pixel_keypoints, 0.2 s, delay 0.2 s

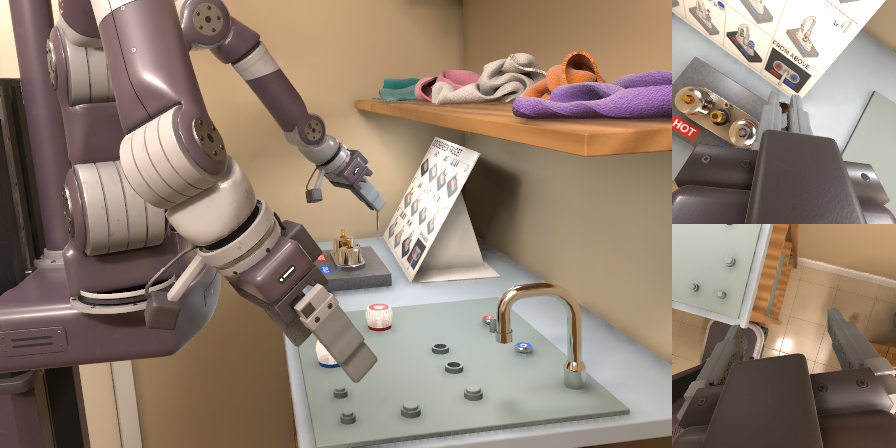R -8 111 615, 52 73 45, 53 14 -84, 94. L 81 -44 1372, 63 60 49, 51 15 -85, 12. Base. Camera 423, -6 -98 -21

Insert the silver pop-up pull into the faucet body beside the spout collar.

R416540501461652500524706500 L488412547522465558515463549 B500500500
